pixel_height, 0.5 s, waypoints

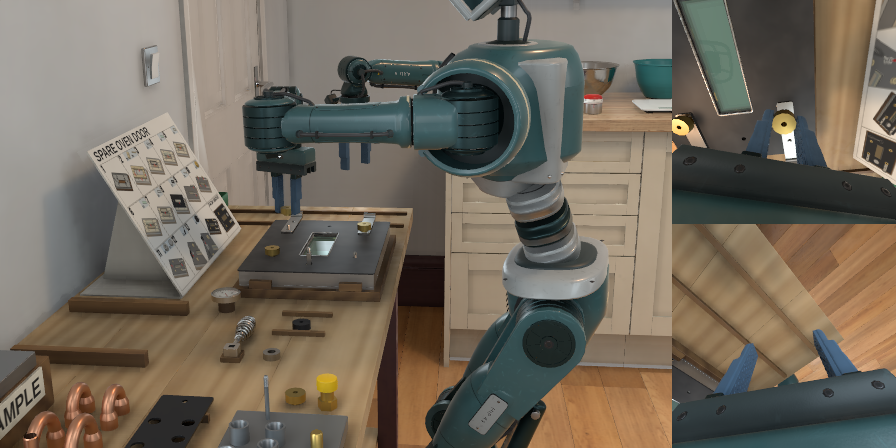R 35 431 1993, 0 100 1, 60 0 80, 70. L -107 456 1694, -1 100 0, -88 0 48, 27. Base. Camera 558, -1 28 96, 100 2 0

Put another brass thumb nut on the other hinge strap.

R354160127500500500500 L286213087501496499490 B500500500
